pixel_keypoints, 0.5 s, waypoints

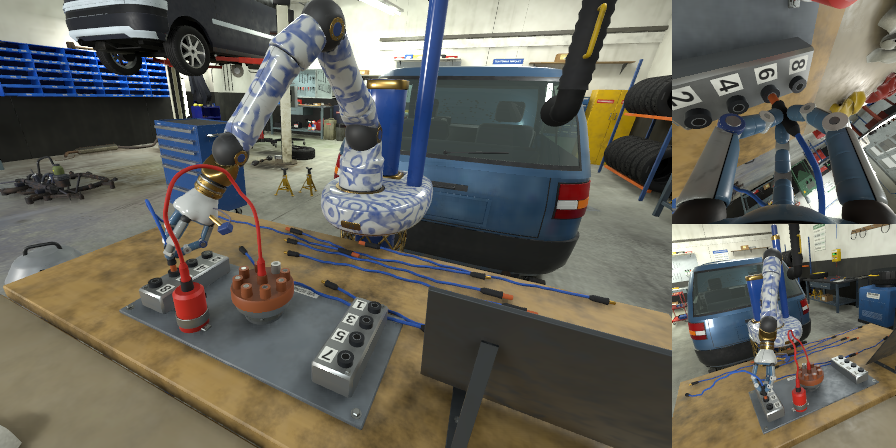R -353 59 655, -53 84 9, -69 -37 -62, 10, tips 0 -10 144, 13 5 145, -13 5 146. Base. Camera 432, 3 -92 -39

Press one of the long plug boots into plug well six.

R366478508343549503335545512t500505497i481495490m522496488 B500500500
